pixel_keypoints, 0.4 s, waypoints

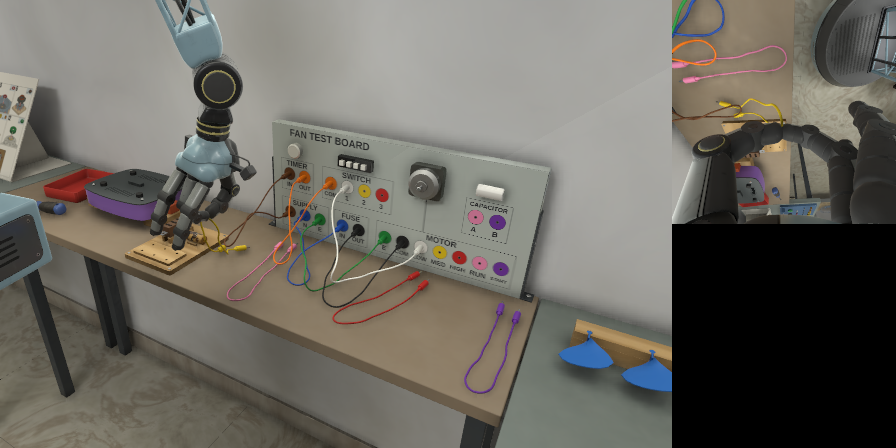R -260 -14 959, -20 84 50, -55 32 -77, 0, tips 0 -13 158, 30 93 177, 0 5 162, -30 93 176. Camera 601, 2 -89 -45

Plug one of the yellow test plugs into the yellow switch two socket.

R373356443373442450365447449t500521485i500501500m500468473r500500500
